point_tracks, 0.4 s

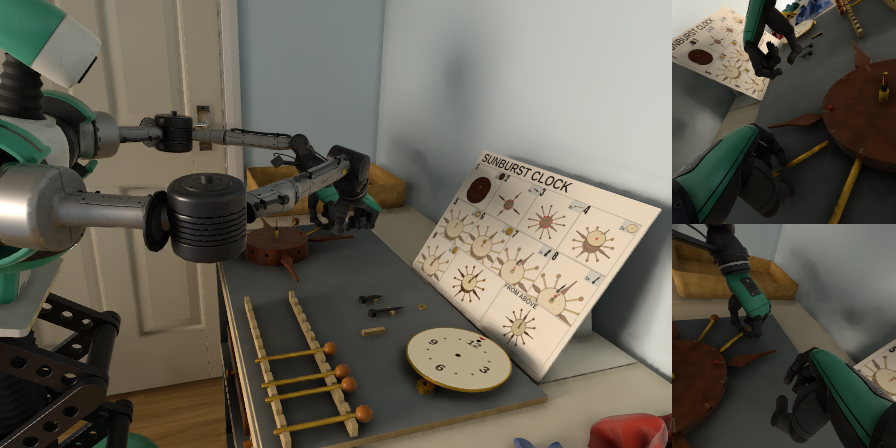R 18 23 1025, -25 86 45, 54 -27 80, 8, tips 17 31 107, 18 64 108, 7 43 74, -10 40 66, -22 39 60. L -33 14 1201, -7 94 32, -76 -25 60, 0, tips 18 -36 107, 20 -53 108, 7 -45 62, -10 -43 56, -22 -42 51. Base. Camera 457, 3 -94 -34
0: (357.9, 184.0, 0.971)
1: (339.8, 235.2, 1.014)
2: (346.4, 231.5, 1.037)
3: (0.017, 0.031, 0.107)
4: (0.018, 0.064, 0.108)
5: (0.007, 0.043, 0.074)
6: (-0.010, 0.040, 0.066)
7: (-0.022, 0.039, 0.060)
10: (324.9, 182.5, 1.162)
11: (319.2, 227.3, 1.207)
12: (325.1, 229.3, 1.195)
13: (0.018, -0.036, 0.107)
14: (0.020, -0.053, 0.108)
15: (0.007, -0.045, 0.062)
16: (-0.010, -0.043, 0.056)
17: (-0.022, -0.042, 0.051)
base: (0.000, 0.000, 0.000)

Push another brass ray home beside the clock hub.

0: (357.9, 183.9, 0.971)
1: (339.7, 235.1, 1.014)
2: (346.4, 231.5, 1.036)
4: (0.018, 0.064, 0.107)
5: (0.007, 0.043, 0.075)
7: (-0.021, 0.039, 0.060)
10: (326.8, 182.1, 1.166)
11: (319.5, 227.1, 1.206)
12: (325.3, 229.2, 1.194)
13: (0.019, -0.041, 0.104)
14: (0.020, -0.049, 0.106)
16: (-0.010, -0.044, 0.055)
17: (-0.021, -0.042, 0.051)
